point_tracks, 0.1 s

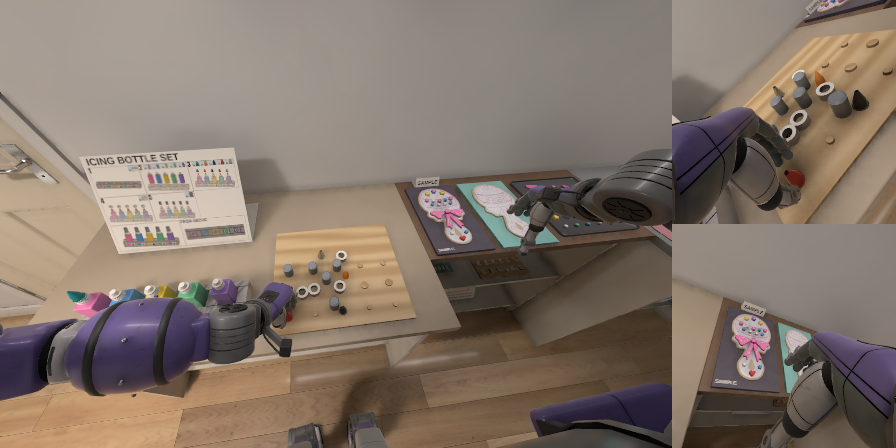R 394 10 482, 0 66 75, 34 -70 63, 96, tips 15 -12 123, 21 106 124, 4 106 125, -13 107 122. L -124 223 560, 0 67 75, -21 73 -65, 32, tips 15 -23 125, 24 -70 126, 7 -70 126, -10 -41 66. Base. Camera 1429, 0 -66 -75
0: (560.0, 183.0, 0.393)
1: (523.0, 248.2, 0.446)
2: (513.7, 209.5, 0.519)
3: (0.015, -0.012, 0.123)
4: (0.021, 0.106, 0.124)
5: (0.004, 0.106, 0.125)
6: (-0.013, 0.107, 0.122)
10: (275.8, 291.2, 0.470)
11: (281.5, 322.8, 0.543)
12: (288.9, 302.2, 0.576)
13: (0.015, -0.023, 0.125)
14: (0.024, -0.070, 0.126)
15: (0.007, -0.070, 0.126)
16: (-0.010, -0.041, 0.066)
base: (0.000, 0.000, 0.000)

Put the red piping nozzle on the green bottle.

0: (560.0, 182.9, 0.393)
1: (523.0, 248.2, 0.446)
2: (513.8, 209.5, 0.519)
10: (277.1, 294.3, 0.482)
11: (282.6, 324.8, 0.555)
12: (289.7, 304.5, 0.589)
15: (0.006, -0.070, 0.126)
16: (-0.010, -0.041, 0.065)
